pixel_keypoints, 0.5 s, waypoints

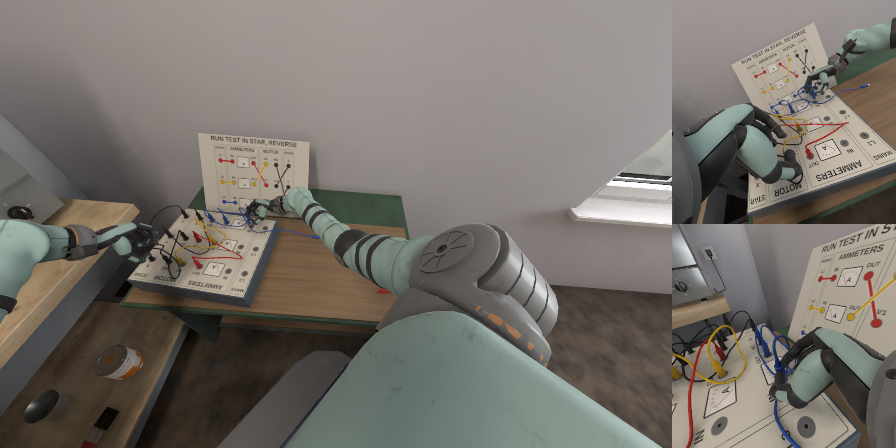R -301 -14 765, -70 71 6, -60 -63 49, 3, tips 13 26 91, 15 45 93, 6 38 53. L -426 62 526, 33 61 72, 4 75 -66, 11, tips 14 -22 90, 14 -57 92, 6 -36 62. Base. Head -46 46. Camera 698, 5 -66 -75

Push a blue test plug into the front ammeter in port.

R435456505413495511411492505t501506497i501493496m500500500 L264490500317545504321532496t500500500i500500500m500500500 B500500500 E500500
